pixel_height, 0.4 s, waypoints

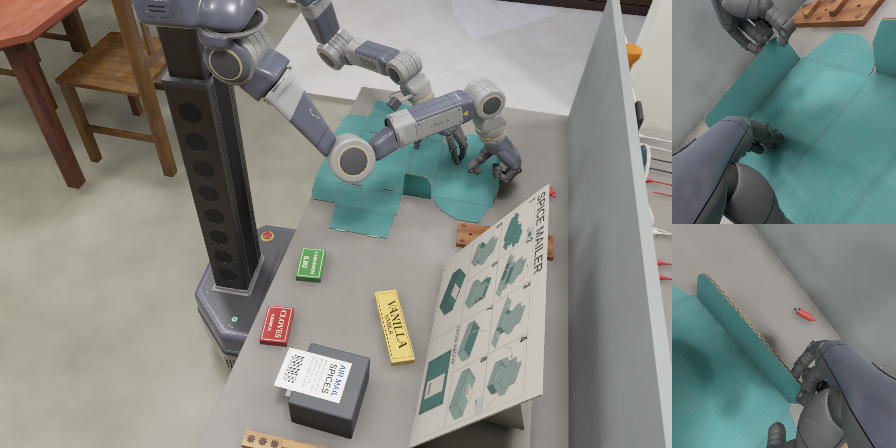R 346 885 1011, -28 96 0, 96 28 0, 31, tips 16 16 107, 16 80 108, 6 44 74, -10 40 66, -21 39 60. L 250 927 1161, 3 100 -1, -84 3 54, 96, tips 15 11 122, 21 -106 124, 4 -106 125, -13 -107 122, -28 -104 102. Base. Camera 942, -1 72 70, 100 1 0

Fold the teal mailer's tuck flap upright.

R465182030500499508497t500500500i501494499m500500500r500500499l500500500 L435155000501499503500t505497501m499495500 B500500500
